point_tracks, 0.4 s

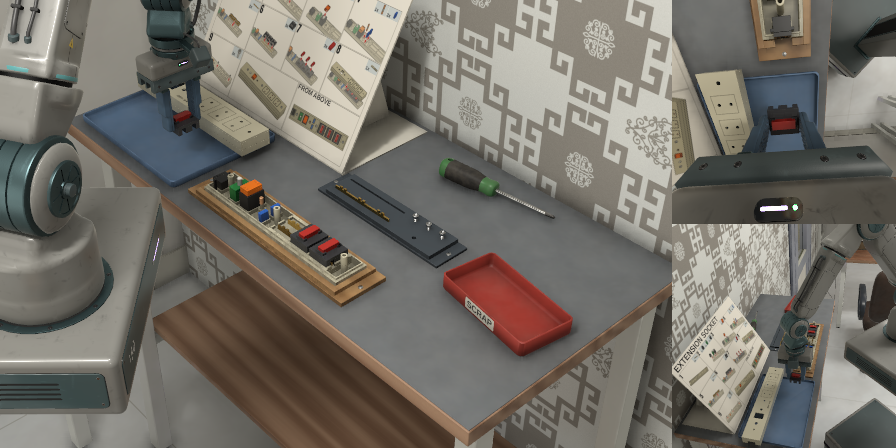R -246 -170 1672, 2 80 60, -75 40 -52, 40. Base. Camera 951, -1 -80 -60
0: (172.2, 48.6, 1.600)
1: (195.8, 109.8, 1.688)
2: (164.7, 123.0, 1.657)
base: (0.000, 0.000, 0.000)

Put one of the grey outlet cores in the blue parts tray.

0: (146.3, 48.1, 1.667)
1: (169.4, 107.2, 1.755)
2: (140.6, 119.3, 1.725)
